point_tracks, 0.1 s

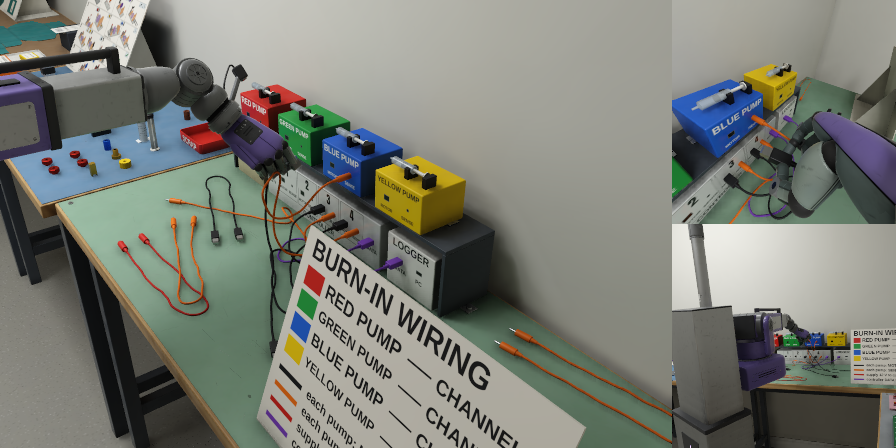R -95 -99 1231, 31 54 78, 75 37 -55, 0, tips 17 35 104, 19 59 104, 7 33 70, -8 28 63, -17 31 56. Base. Camera 1530, -1 -86 -51
0: (257.2, 126.2, 1.137)
1: (279.3, 167.4, 1.236)
2: (286.9, 171.0, 1.225)
3: (0.017, 0.035, 0.104)
4: (0.019, 0.059, 0.104)
5: (0.007, 0.033, 0.070)
6: (-0.008, 0.028, 0.063)
7: (-0.017, 0.031, 0.056)
base: (0.000, 0.000, 0.000)

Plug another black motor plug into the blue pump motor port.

0: (264.8, 122.3, 1.152)
1: (289.4, 164.8, 1.247)
2: (295.8, 169.2, 1.234)
3: (0.019, 0.049, 0.095)
4: (0.022, 0.045, 0.095)
5: (0.007, 0.033, 0.069)
6: (-0.008, 0.029, 0.062)
7: (-0.016, 0.031, 0.056)
